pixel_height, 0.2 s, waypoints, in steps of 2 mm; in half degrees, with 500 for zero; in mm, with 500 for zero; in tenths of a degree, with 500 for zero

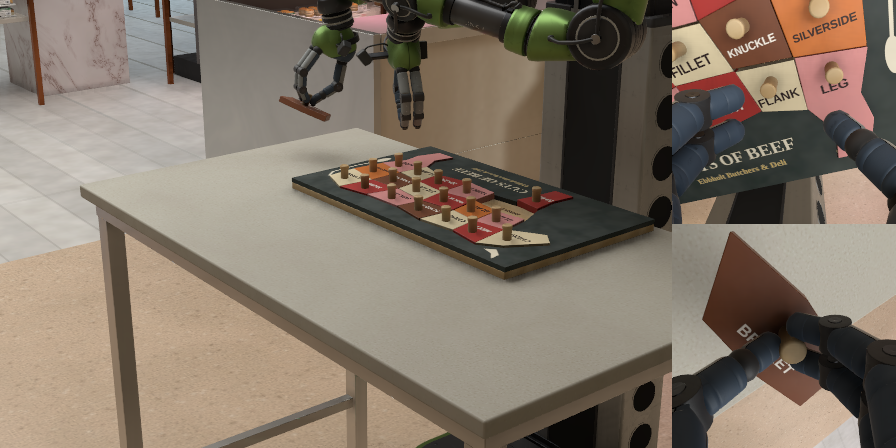R -58 500 2118, -43 89 -15, -84 -46 -30, 2, tips 0 -9 145, 12 10 146, -12 10 146. L 118 496 1930, 5 100 -8, -16 8 98, 48, tips 0 33 146, 12 -32 147, -12 -32 147. Base. Camera 1475, -1 34 94, 100 2 0

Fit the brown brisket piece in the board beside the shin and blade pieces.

R291104489497505506498t500506498i500495498m500496498 L425103511498466504502t500501500i500498500m500498500 B500500500
